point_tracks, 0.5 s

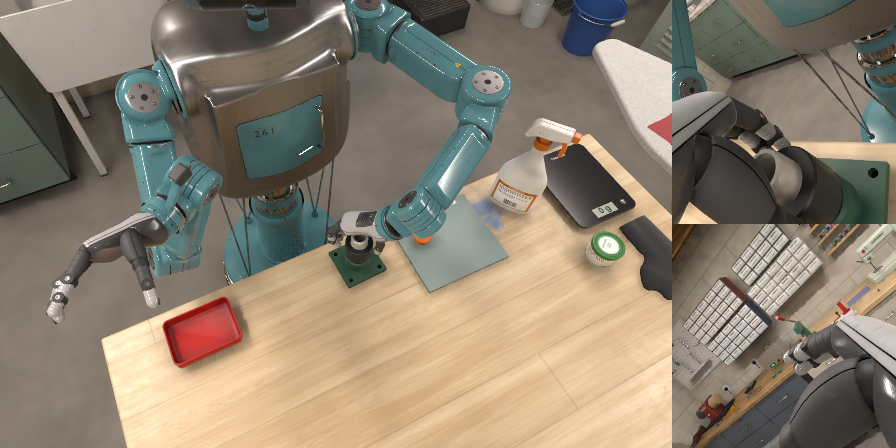R -294 102 608, 15 84 -53, -99 10 -12, 96, tips 15 -12 123, 21 106 124, 4 106 125. L 46 42 1006, -2 52 85, 95 27 -15, 68, tips 15 -5 125, 21 -88 125, 4 -88 125. Base. Camera 963, 1 -52 -85
0: (113.4, 223.8, 0.671)
1: (151.2, 297.5, 0.615)
2: (55.9, 308.3, 0.601)
3: (0.015, -0.012, 0.123)
4: (0.021, 0.106, 0.124)
5: (0.004, 0.106, 0.125)
10: (360.4, 212.0, 0.904)
11: (377.1, 248.9, 0.999)
12: (337.0, 237.2, 1.013)
13: (0.015, -0.005, 0.125)
14: (0.021, -0.088, 0.125)
15: (0.004, -0.088, 0.125)
base: (0.000, 0.000, 0.000)

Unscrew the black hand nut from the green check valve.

0: (113.5, 223.4, 0.671)
1: (151.4, 296.9, 0.615)
2: (56.1, 307.7, 0.601)
10: (360.3, 211.8, 0.904)
11: (374.0, 247.7, 1.000)
12: (341.3, 238.2, 1.012)
13: (0.015, -0.015, 0.125)
14: (0.021, -0.078, 0.125)
15: (0.004, -0.077, 0.125)
